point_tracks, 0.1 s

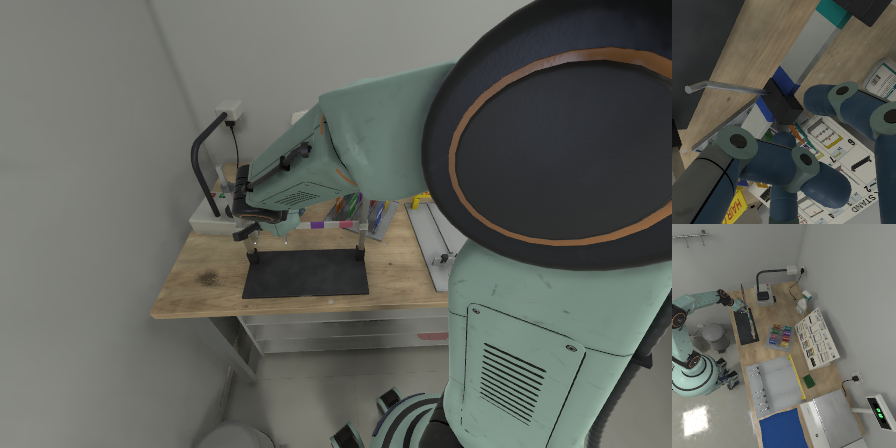R -125 -5 628, -3 16 99, -6 -99 16, 34, tips 0 29 102, 19 11 147, -20 11 147. Base. Camera 626, 0 -71 -71
0: (276.1, 211.2, 0.509)
1: (286.3, 231.4, 0.624)
2: (285.7, 210.6, 0.632)
3: (0.000, 0.029, 0.102)
4: (0.019, 0.011, 0.147)
5: (-0.020, 0.011, 0.147)
base: (0.000, 0.000, 0.000)

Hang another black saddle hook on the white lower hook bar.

0: (275.5, 208.7, 0.494)
1: (286.1, 230.1, 0.608)
2: (285.5, 208.6, 0.617)
4: (0.020, 0.012, 0.147)
5: (-0.021, 0.011, 0.147)
